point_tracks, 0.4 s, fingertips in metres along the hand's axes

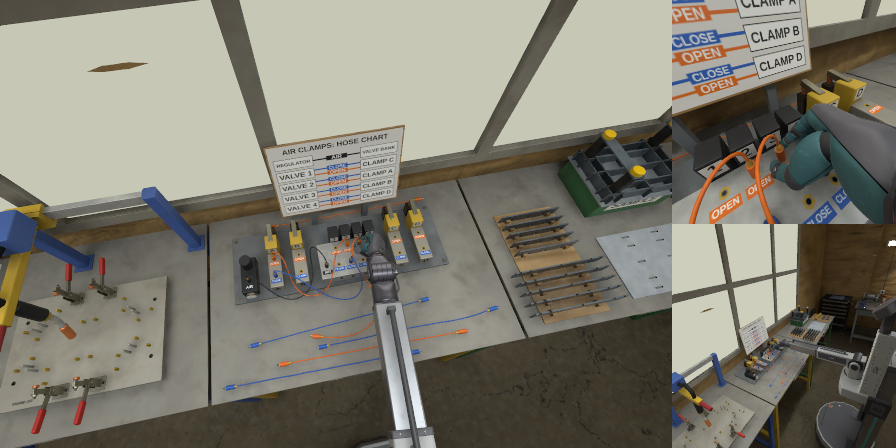R 86 66 1199, -54 2 84, 61 -68 40, 7, tips 15 29 122, 15 66 123, 7 36 84, -8 31 76, -17 31 67. Base. Camera 1165, -2 -47 -88
0: (380.5, 242.2, 1.098)
1: (356.6, 243.8, 1.193)
2: (360.9, 238.5, 1.204)
3 thumb: (0.015, 0.029, 0.122)
4 index: (0.015, 0.066, 0.123)
5 middle: (0.007, 0.036, 0.084)
6 ring: (-0.008, 0.031, 0.076)
7 little: (-0.017, 0.031, 0.067)
base: (0.000, 0.000, 0.000)

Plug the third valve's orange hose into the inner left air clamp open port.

0: (382.1, 242.3, 1.090)
1: (358.0, 243.7, 1.186)
2: (362.2, 238.6, 1.196)
3 thumb: (0.015, 0.030, 0.122)
5 middle: (0.006, 0.036, 0.086)
6 ring: (-0.008, 0.031, 0.078)
7 little: (-0.017, 0.032, 0.070)
